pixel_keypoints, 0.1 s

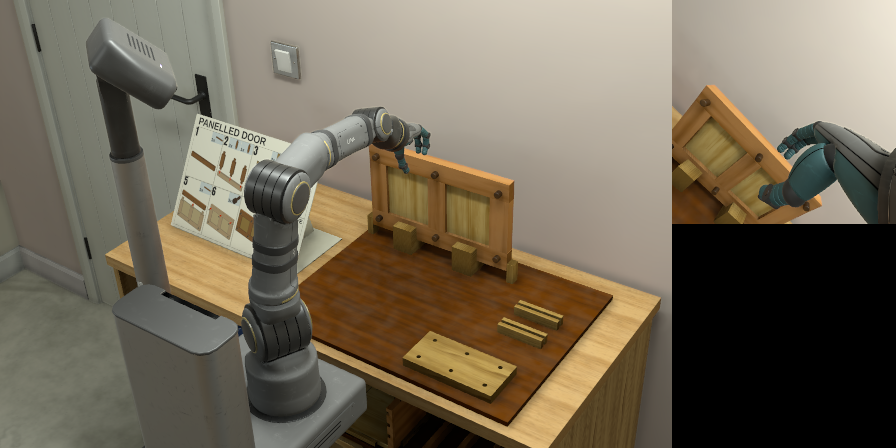R 158 -132 1969, 24 67 70, 56 -69 46, 45, tips 13 10 104, 20 68 105, 6 68 105. Base. Camera 1269, -6 -84 -54

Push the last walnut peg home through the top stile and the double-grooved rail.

done
